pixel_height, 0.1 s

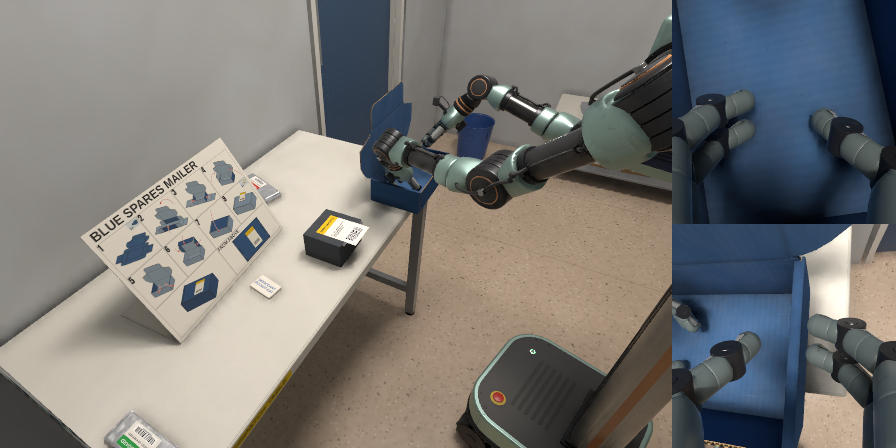R 253 651 1158, -60 79 12, 41 17 90, 32, tips 0 -25 146, 12 24 146, -12 23 146. L 174 726 1029, 27 86 43, 71 11 -69, 39, tips 0 28 145, 12 -28 147, -12 -28 146. Base. Camera 750, -4 64 76, 100 6 0

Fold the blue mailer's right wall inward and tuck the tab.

R427140112490498487501t500500500i500500500m500500500 L404188014500500501505t500506502i500500500m500499500 B500500500
